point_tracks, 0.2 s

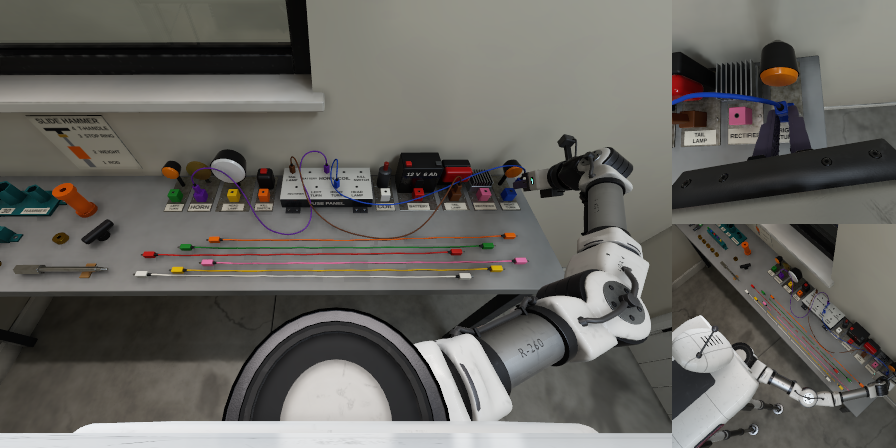R 526 -112 779, -7 1 100, 99 -12 7, 13. Base. Head 0 55. Camera 1449, 0 -57 -82
0: (557.7, 176.2, 0.659)
1: (515.0, 184.3, 0.778)
2: (525.9, 183.1, 0.780)
base: (0.000, 0.000, 0.000)
head: (0.000, 0.959)

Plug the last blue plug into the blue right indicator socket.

0: (556.5, 177.1, 0.662)
1: (516.3, 184.6, 0.781)
2: (522.9, 183.8, 0.782)
head: (-0.002, 0.959)
